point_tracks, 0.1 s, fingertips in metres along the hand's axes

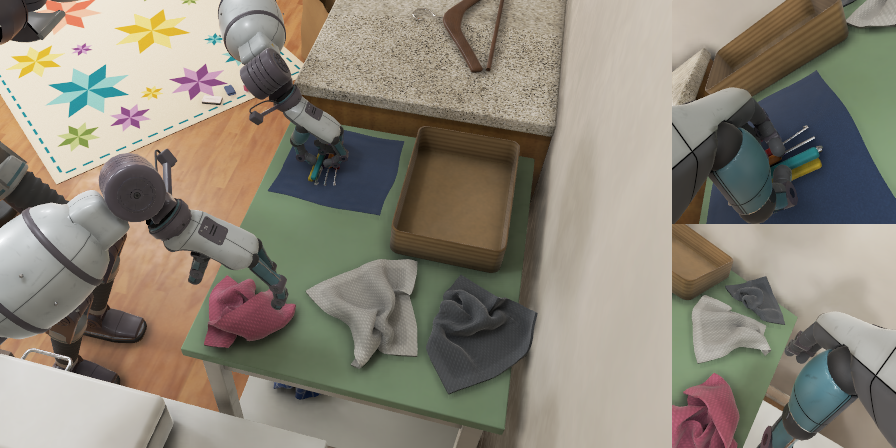R -161 97 1065, 1 65 76, 97 17 -16, 119, tips 21 -14 152, 30 130 154, 6 130 155. L -36 -139 1517, 1 65 76, -98 -13 12, 4, tips 24 -40 133, 27 -76 135, 9 -54 93. Camera 1079, -1 -65 -76
0: (225.9, 236.0, 0.974)
1: (195.5, 275.2, 1.076)
2: (276.9, 291.2, 1.054)
3 thumb: (0.021, -0.014, 0.152)
4 index: (0.030, 0.130, 0.154)
5 middle: (0.006, 0.130, 0.155)
10: (318.1, 122.9, 1.427)
11: (314.3, 162.2, 1.519)
12: (324.6, 163.5, 1.516)
13 thumb: (0.024, -0.040, 0.133)
14 index: (0.027, -0.076, 0.135)
15 middle: (0.009, -0.054, 0.093)

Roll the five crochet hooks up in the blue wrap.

10: (318.2, 119.1, 1.420)
11: (314.3, 158.8, 1.512)
12: (324.8, 160.1, 1.509)
15 middle: (0.009, -0.054, 0.092)
